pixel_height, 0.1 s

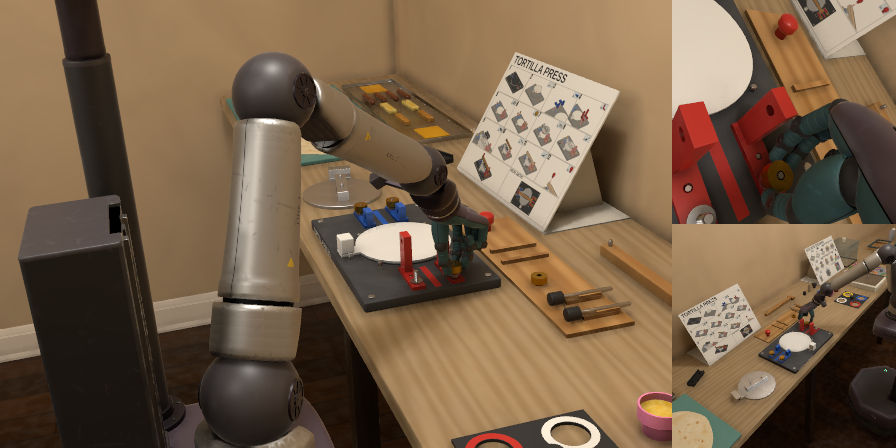R 158 635 1304, 0 100 0, 62 0 79, 23, tips 15 27 125, 24 65 126, 6 65 126, -10 41 66, -21 39 59. Base. Camera 682, -3 39 92, 100 7 0

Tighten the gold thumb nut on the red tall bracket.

R453263047500516501483t501520493i498491497m500492496r500500497l501500498 B500500500
